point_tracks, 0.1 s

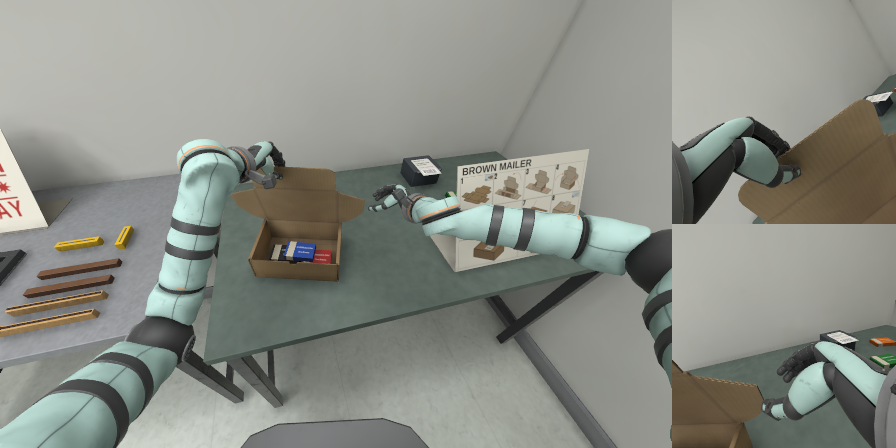R 103 -60 633, -73 18 66, 38 -70 60, 35, tips 13 15 105, 17 63 106, 3 62 105. L -130 -124 560, 28 30 91, -6 95 -29, 8, tips 13 -28 105, 18 -49 105, 4 -47 106. Base. Head -2 39. Camera 596, 0 -71 -71
0: (417.8, 187.8, 0.553)
1: (371.1, 207.2, 0.616)
2: (376.9, 193.8, 0.649)
3: (0.013, 0.015, 0.105)
4: (0.017, 0.063, 0.106)
5: (0.003, 0.062, 0.105)
10: (247.5, 137.7, 0.450)
11: (278.1, 175.2, 0.556)
12: (279.7, 164.5, 0.564)
13: (0.013, -0.028, 0.105)
14: (0.018, -0.049, 0.105)
15: (0.004, -0.047, 0.106)
base: (0.000, 0.000, 0.000)
head: (-0.042, 0.681)

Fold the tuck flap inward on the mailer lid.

0: (417.9, 187.7, 0.553)
1: (372.0, 205.3, 0.620)
2: (376.2, 195.4, 0.645)
3: (0.014, 0.028, 0.103)
4: (0.017, 0.052, 0.104)
5: (0.003, 0.057, 0.104)
10: (247.3, 138.2, 0.450)
11: (278.2, 174.1, 0.557)
12: (279.3, 166.4, 0.563)
13: (0.013, -0.033, 0.105)
14: (0.018, -0.043, 0.105)
15: (0.004, -0.041, 0.106)
